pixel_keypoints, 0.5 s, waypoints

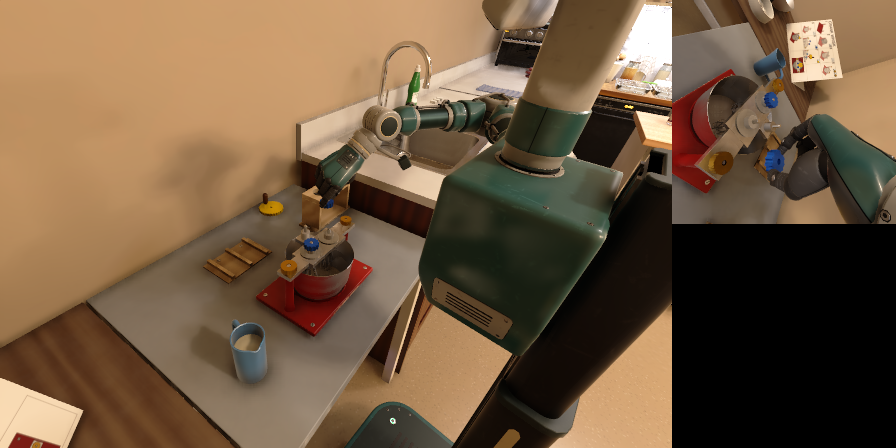R -24 -62 809, -43 57 70, -53 46 -71, 13, tips 19 27 124, 20 65 126, 6 45 63, -10 43 56, -22 42 51. Base. Camera 627, 7 -81 -58

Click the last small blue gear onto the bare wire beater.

R521428453495481437494488444t502527490i500472488m500500500r500500500l501499500 B500500500
